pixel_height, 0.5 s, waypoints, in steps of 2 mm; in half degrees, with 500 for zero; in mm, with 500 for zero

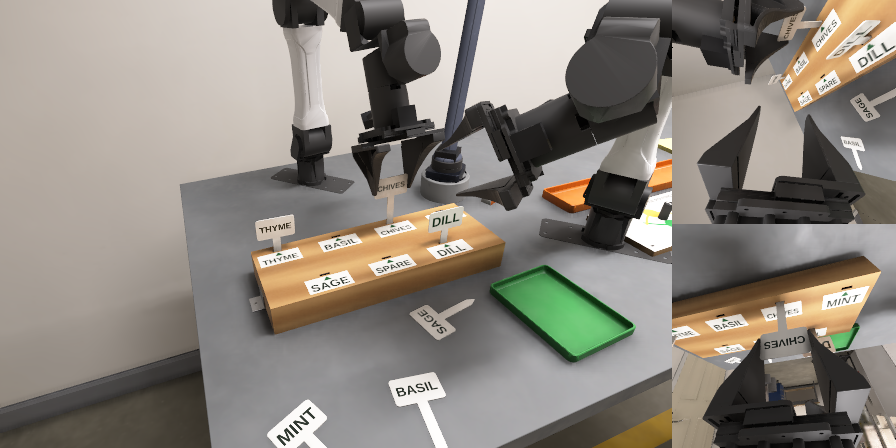R 78 302 598, 15 92 -37, 93 -1 35, 59. L 142 217 467, -79 53 31, 37 82 -44, 59. Camera 1273, -2 53 85, 100 4 0

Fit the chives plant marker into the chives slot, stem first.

R389198472498500500490 L455168528500500500499
